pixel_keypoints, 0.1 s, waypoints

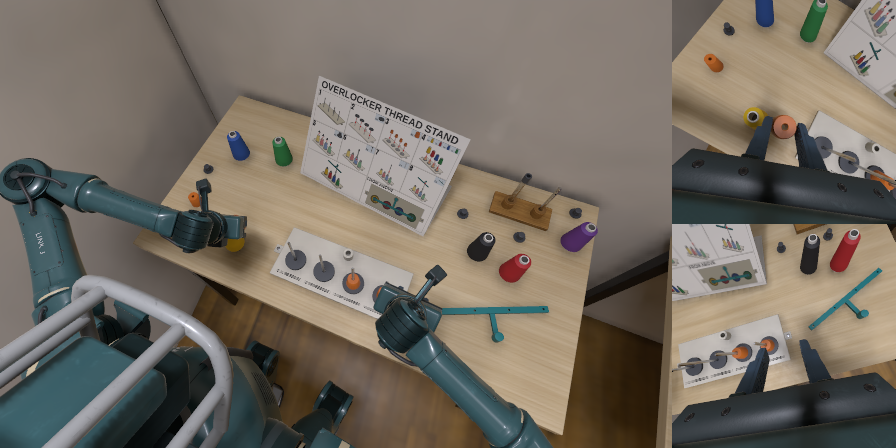R 154 150 753, 27 -1 96, 88 40 -25, 43. L -244 -4 891, 10 -7 99, 99 8 -9, 33. Base. Camera 963, -5 -44 -90

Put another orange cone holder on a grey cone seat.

R569629500560597500589618500 L402512466429507470422504468 B500500500
